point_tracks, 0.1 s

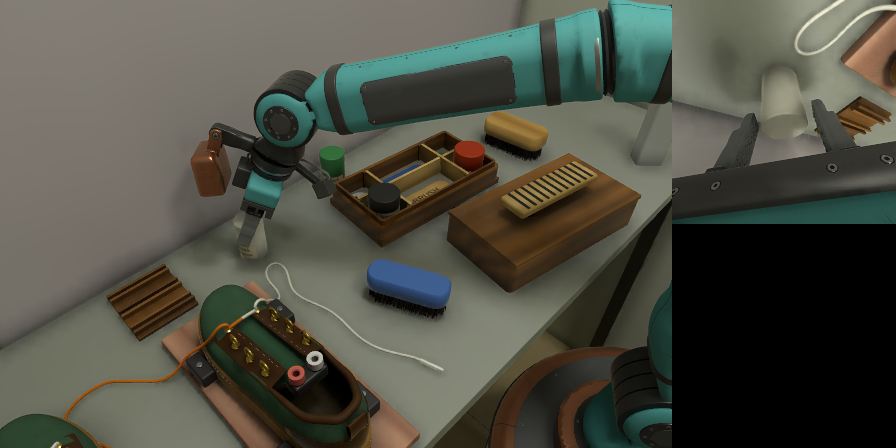R -138 0 855, -36 68 64, -6 67 -74, 60. Camera 629, -4 -74 -67
0: (269.5, 166.6, 0.778)
1: (252.4, 206.4, 0.885)
2: (243.2, 240.2, 0.826)

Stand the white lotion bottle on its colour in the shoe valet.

0: (270.2, 166.6, 0.779)
1: (251.9, 210.1, 0.878)
2: (244.8, 235.9, 0.833)
